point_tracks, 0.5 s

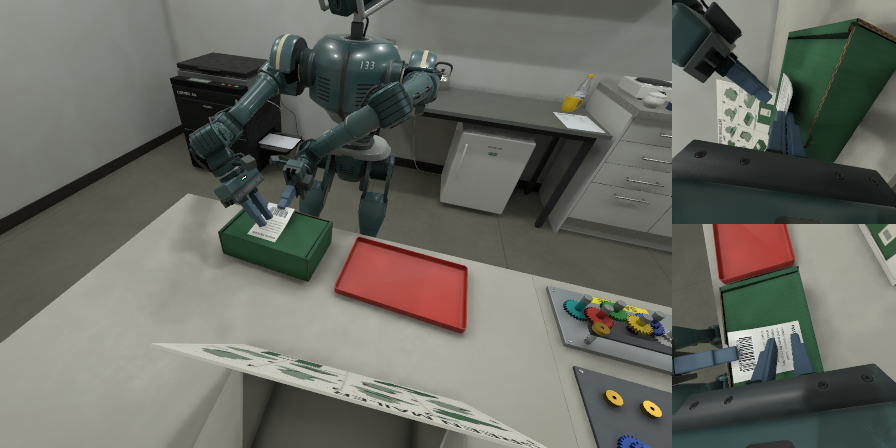R -174 -14 743, 49 79 38, -35 57 -74, 20. L -141 -48 815, -31 79 -52, 5 56 82, 0. Base. Camera 1387, 6 -77 -63
0: (232.7, 175.2, 0.698)
1: (267.4, 212.7, 0.758)
2: (258.7, 221.9, 0.728)
10: (298.8, 173.0, 0.877)
11: (282.6, 207.3, 0.823)
12: (281.2, 202.6, 0.806)
base: (0.000, 0.000, 0.000)

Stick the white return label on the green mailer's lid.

0: (236.3, 187.8, 0.717)
1: (269.9, 223.3, 0.777)
2: (261.5, 232.7, 0.747)
10: (298.8, 173.0, 0.878)
11: (282.6, 207.3, 0.823)
12: (281.1, 202.7, 0.807)
